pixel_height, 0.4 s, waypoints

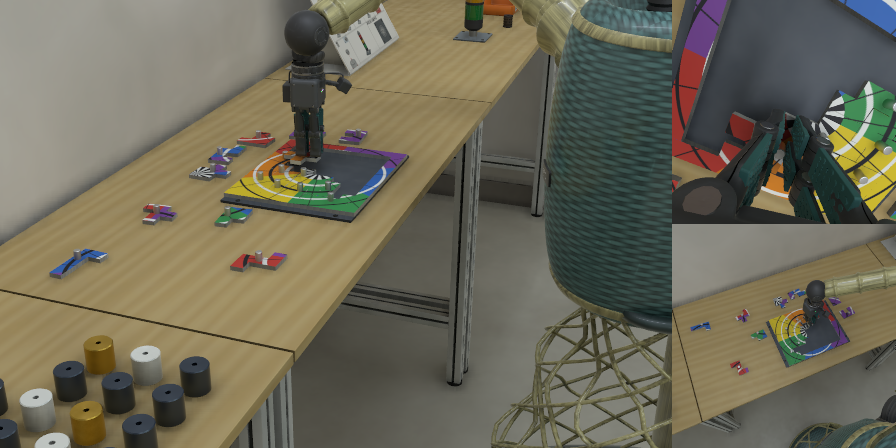R -61 689 1834, 0 100 -1, -20 -1 -98, 11. Base. Camera 747, 0 43 90, 100 1 0

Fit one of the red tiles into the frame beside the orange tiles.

R309150047500500500496 B500500500
